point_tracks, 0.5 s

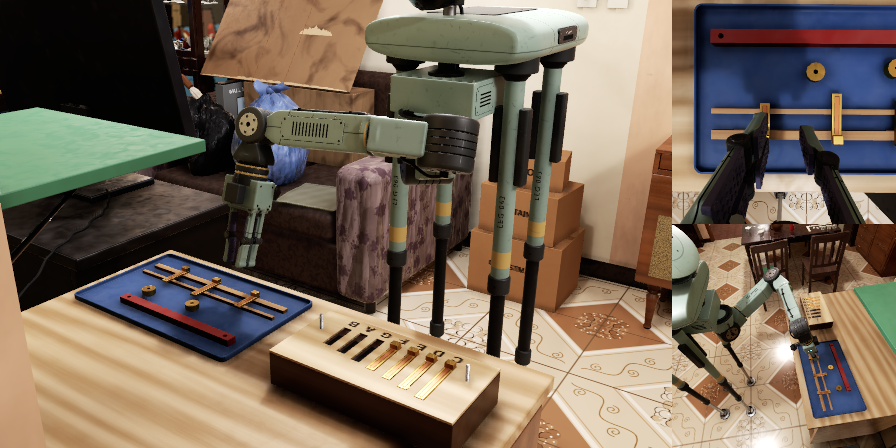R -187 59 1296, -18 98 10, -81 -20 54, 30. Base. Camera 612, 0 -93 -35
0: (247.3, 191.8, 1.285)
1: (246.6, 256.9, 1.283)
2: (227.2, 250.9, 1.310)
base: (0.000, 0.000, 0.000)

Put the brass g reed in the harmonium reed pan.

0: (224.4, 194.7, 1.344)
1: (223.4, 257.0, 1.342)
2: (205.4, 251.1, 1.369)
